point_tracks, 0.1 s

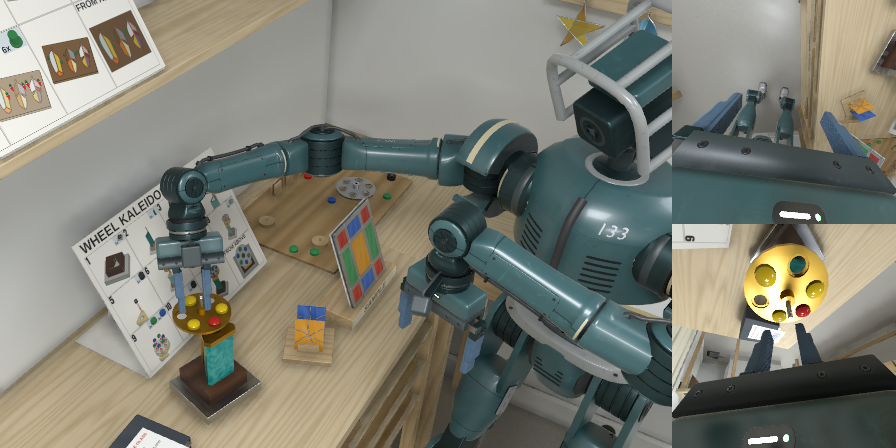R -246 139 1329, 5 98 21, 96 -10 24, 32. L 148 174 1137, -6 80 60, -69 -46 55, 110. Base. Camera 1145, 6 -80 -60
0: (187.4, 235.9, 1.303)
1: (178.4, 304.9, 1.322)
2: (208.8, 301.1, 1.335)
10: (446.6, 278.9, 1.065)
11: (402.3, 316.7, 1.173)
12: (469.0, 364.7, 1.101)
base: (0.000, 0.000, 0.000)

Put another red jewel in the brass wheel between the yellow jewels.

0: (196.0, 211.1, 1.318)
1: (186.8, 279.0, 1.343)
2: (218.0, 274.7, 1.357)
10: (446.7, 278.3, 1.065)
11: (402.4, 316.2, 1.173)
12: (469.1, 364.2, 1.101)
